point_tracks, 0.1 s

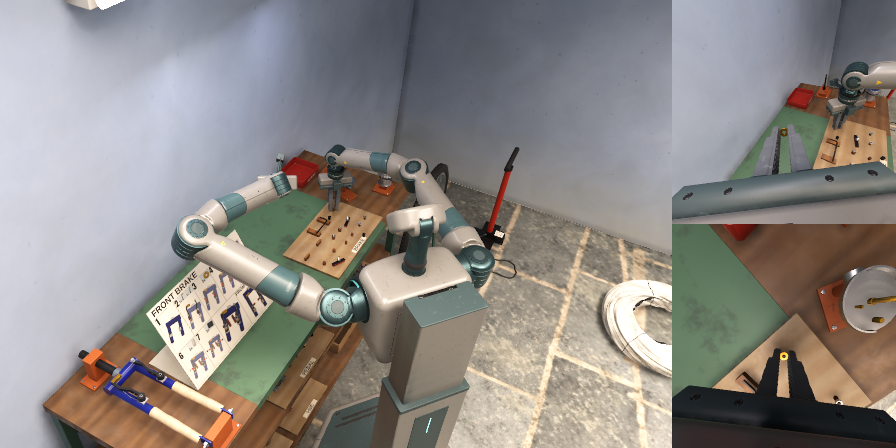R -11 -67 2420, -6 75 66, 97 -11 20, 14. L -209 -152 2052, -12 -13 98, 99 -3 12, 14. Base. Camera 1568, 6 -75 -66
0: (333.8, 183.5, 2.341)
1: (328.2, 207.1, 2.416)
2: (336.3, 206.3, 2.423)
10: (275.9, 181.5, 1.934)
11: (280.2, 179.5, 2.054)
12: (270.4, 179.6, 2.050)
base: (0.000, 0.000, 0.000)

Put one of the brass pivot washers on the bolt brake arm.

0: (336.4, 176.2, 2.309)
1: (330.5, 199.5, 2.388)
2: (337.8, 198.7, 2.395)
10: (275.9, 181.5, 1.933)
11: (279.6, 179.5, 2.053)
12: (270.9, 179.6, 2.050)
